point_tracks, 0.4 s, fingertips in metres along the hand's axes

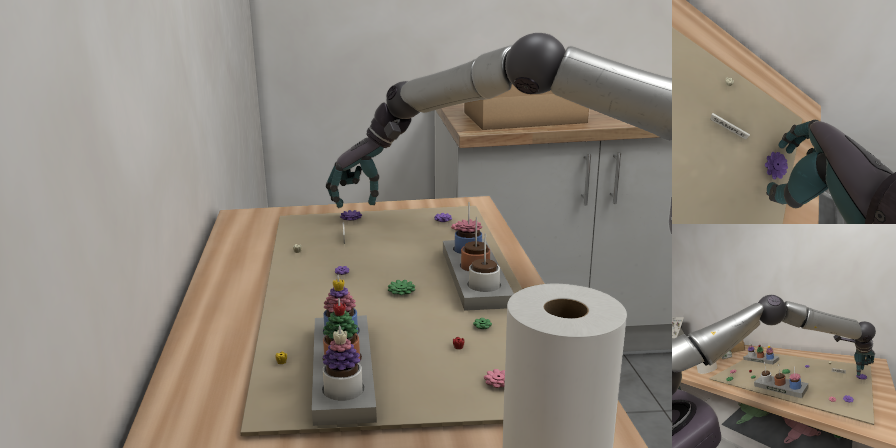R 42 -52 1581, 7 93 35, -100 4 8, 53, tips 15 13 124, 24 81 125, 6 81 126, -10 40 66, -21 39 60. Base. Camera 575, -5 -93 -36
0: (351.2, 144.6, 1.539)
1: (371.5, 198.1, 1.578)
2: (337.6, 199.6, 1.584)
3 thumb: (0.015, 0.013, 0.124)
4 index: (0.024, 0.081, 0.125)
5 middle: (0.006, 0.081, 0.126)
6 ring: (-0.010, 0.040, 0.066)
7 little: (-0.021, 0.039, 0.060)
base: (0.000, 0.000, 0.000)

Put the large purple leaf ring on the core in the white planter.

0: (346.8, 149.2, 1.555)
1: (366.2, 202.4, 1.594)
2: (332.4, 203.1, 1.601)
6 ring: (-0.010, 0.040, 0.065)
